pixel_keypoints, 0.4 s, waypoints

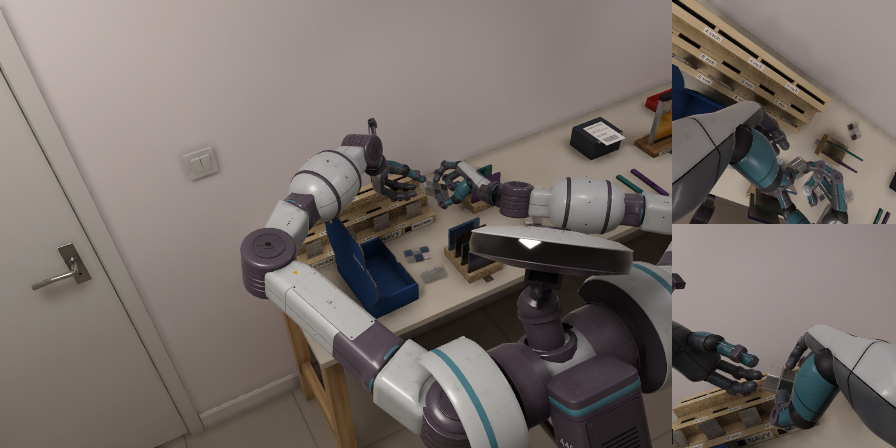R 284 -98 1804, -77 33 55, -2 -87 50, 25, tips 24 27 134, 25 88 136, 9 55 79. L 222 -113 1778, 92 17 36, 40 -47 -79, 32, tips 22 -32 153, 30 -85 155, 5 -84 155. Base. Camera 1361, -11 -73 -67

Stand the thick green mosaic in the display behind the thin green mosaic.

R634424500598454502597441498t500505498i501493497m500500500 L541428501583434504575447500t500495500i500507500m500506500 B500500500
